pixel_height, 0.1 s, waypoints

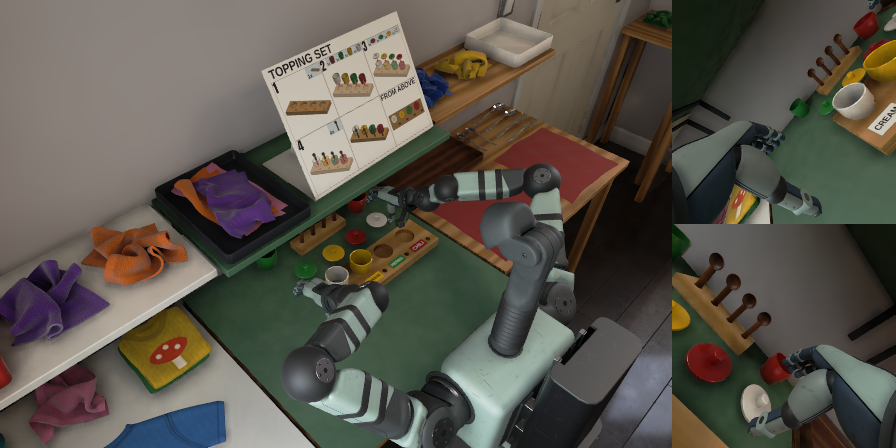R 117 1089 1211, -25 94 25, -65 -35 67, 76, tips 13 -5 104, 17 84 105, 3 84 105, -11 85 102. L -57 1041 830, -17 97 18, 65 25 -72, 81, tips 12 8 104, 18 -86 105, 3 -87 105, -10 -87 103. Base. Camera 1165, -1 69 73, 100 1 0

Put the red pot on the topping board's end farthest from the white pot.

R375207073500497500501t500499500i501500500m500501500r500500500 L315303124t500501501i500499500m500500500r500499500 B500500500
